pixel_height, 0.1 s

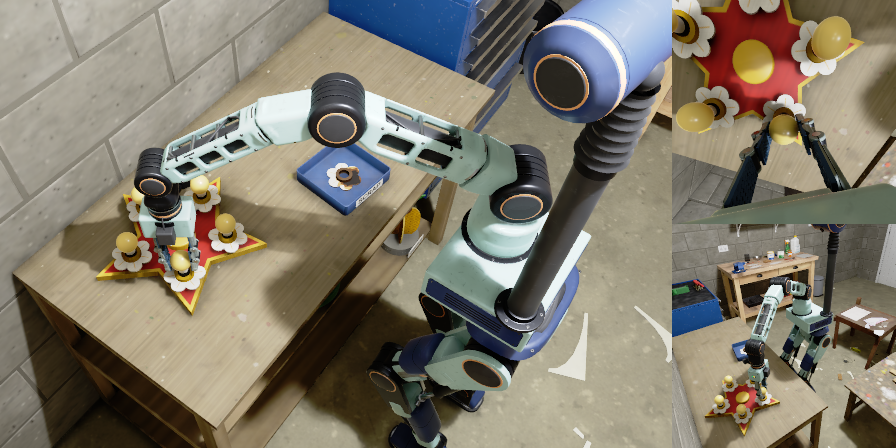R -294 1168 755, 0 100 -1, 100 0 3, 42. Camera 1260, 2 81 59, 100 -3 0

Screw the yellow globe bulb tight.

R180260092501554500490
